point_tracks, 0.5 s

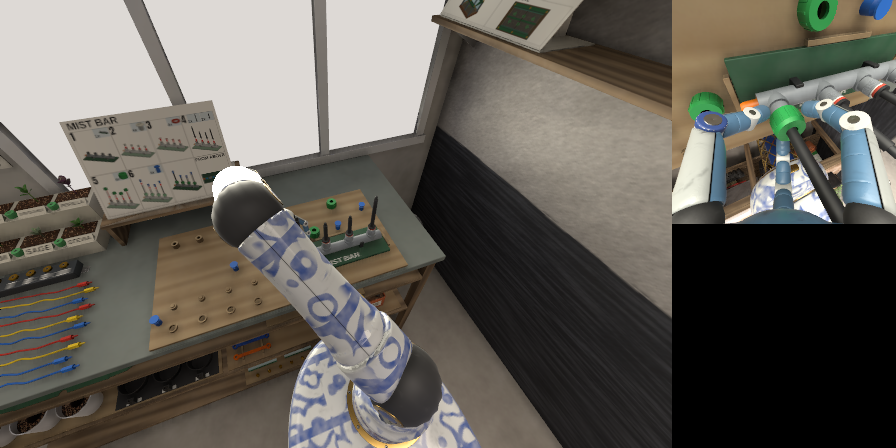R -115 66 820, 43 67 61, 87 -12 -47, 44, tips 0 -26 144, 28 15 146, -28 15 147. Base. Camera 1514, 0 -66 -75
0: (276.0, 217.8, 0.747)
1: (289.7, 245.1, 0.835)
2: (306.2, 243.3, 0.805)
3: (0.000, -0.026, 0.144)
4: (0.028, 0.015, 0.146)
5: (-0.028, 0.015, 0.147)
base: (0.000, 0.000, 0.000)

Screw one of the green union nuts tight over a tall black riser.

0: (281.5, 236.2, 0.702)
1: (292.2, 256.5, 0.807)
2: (304.4, 237.3, 0.817)
3: (0.000, -0.033, 0.147)
4: (0.028, 0.016, 0.146)
5: (-0.028, 0.016, 0.147)
